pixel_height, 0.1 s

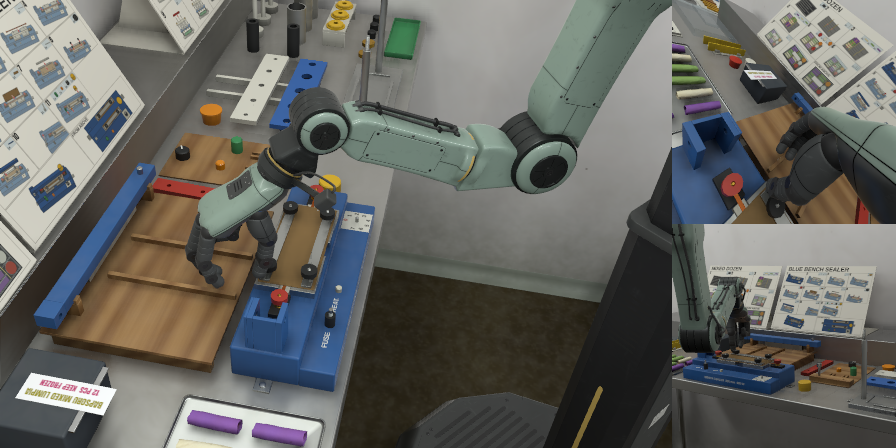R -115 758 781, 0 100 -1, -97 0 -23, 41, tips 21 23 149, 30 83 150, 8 84 150, -14 48 80. Base. Camera 855, 3 65 76, 100 -4 0

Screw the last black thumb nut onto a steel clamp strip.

R238257096501499500514t479487497r500500500 B500500500
